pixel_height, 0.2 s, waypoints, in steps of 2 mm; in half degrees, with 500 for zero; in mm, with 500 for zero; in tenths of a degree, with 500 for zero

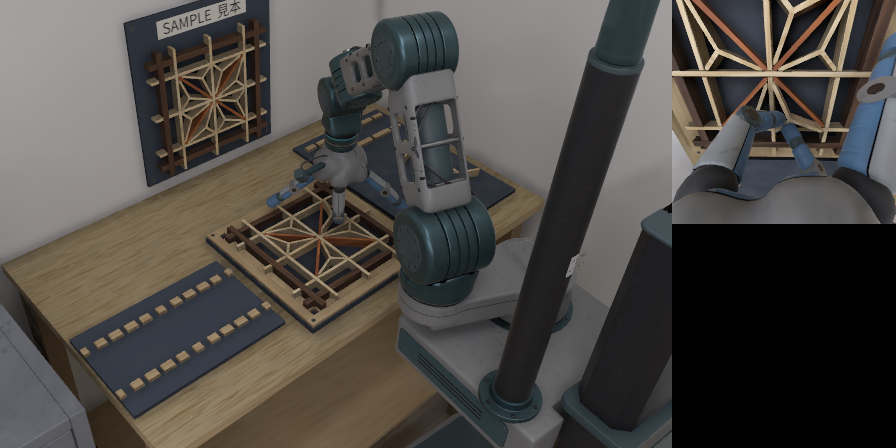R 47 912 1127, 2 100 0, 3 0 100, 0, tips 0 -11 157, 129 0 133, 0 8 156, -126 0 136. Base. Camera 1759, 3 64 77, 100 -5 0

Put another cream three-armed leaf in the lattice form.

R338211423500500500507t500495500i500500500m500506500r500500500 B500500500
